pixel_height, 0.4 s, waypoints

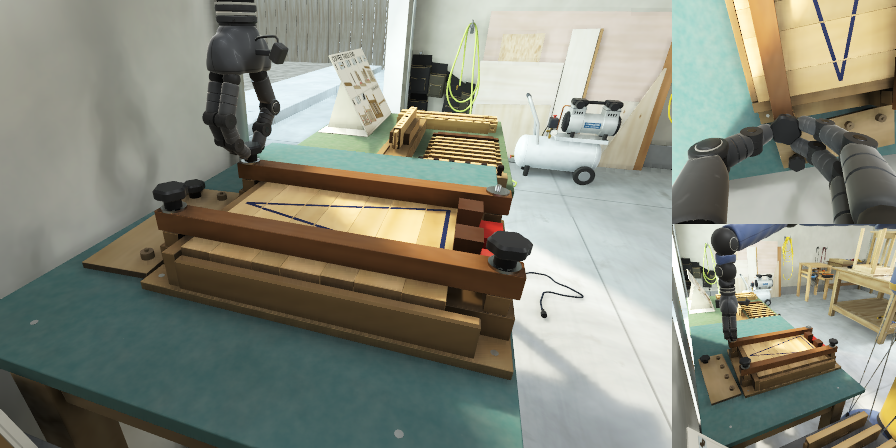R -147 184 648, 0 100 0, -54 0 -84, 25, tips 0 -25 176, 15 26 178, -15 20 177. Base. Camera 310, 0 46 89, 100 -1 0

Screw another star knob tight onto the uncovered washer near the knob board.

R248140126500553500485t500519492i500479493m500490496 B500500500
